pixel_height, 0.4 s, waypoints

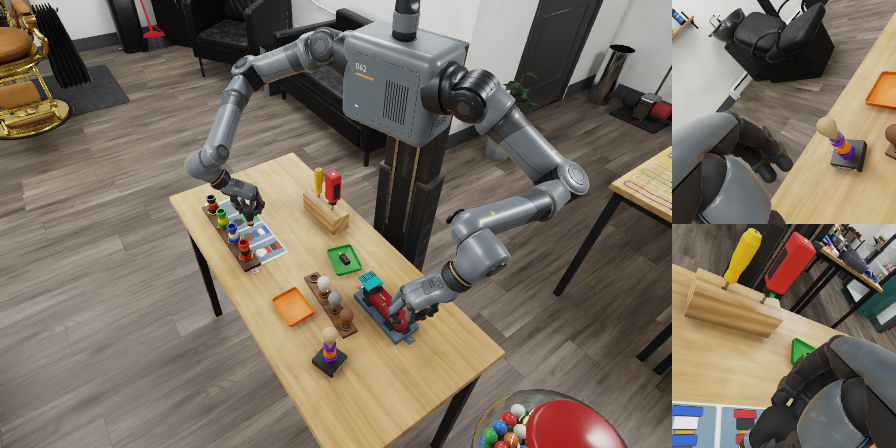R -267 899 999, 1 100 0, 100 -1 6, 29, tips 17 23 123, 26 69 124, 6 69 125, -13 42 57. L 182 776 528, 0 100 0, 99 0 16, 58, tips 17 -10 124, 27 -84 125, 6 -85 125, -13 -40 66. Base. Camera 1064, 1 69 72, 100 -1 0

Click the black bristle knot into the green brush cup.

R224194171500500500485t507546478i498475491m500476489r500499500 L413312289500500500501t500500500i500500500m500499500r500500499 B500500500
